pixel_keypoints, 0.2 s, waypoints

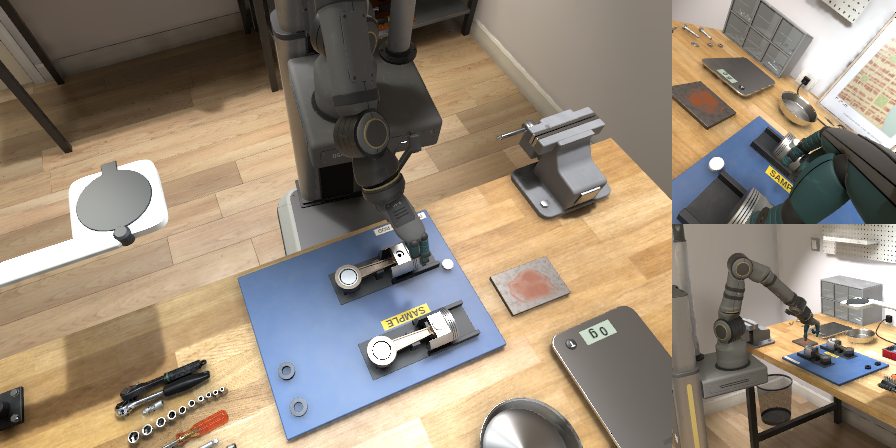R 129 33 732, 21 45 87, 40 77 -50, 37, tips 13 6 105, 13 74 106, 5 37 63. Base. Camera 766, -3 -51 -86

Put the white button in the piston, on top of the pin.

R577507517583526510597557521t500509500i500492500m500499500 B500500500
